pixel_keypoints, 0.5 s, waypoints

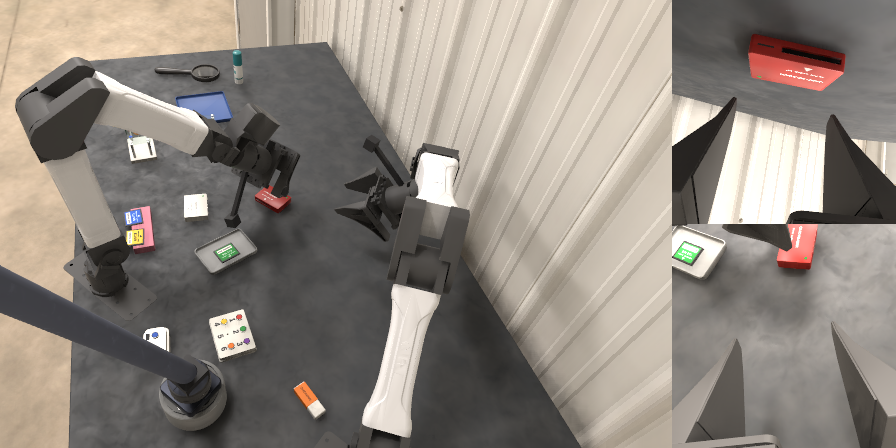R 19 -56 1008, -79 23 57, 27 -71 66, 75. L -145 -84 1078, 35 6 93, -82 -46 34, 75. Camera 800, 8 -67 -73

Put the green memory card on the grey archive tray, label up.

R557434499503479502514436497 L398424470412418473446446473
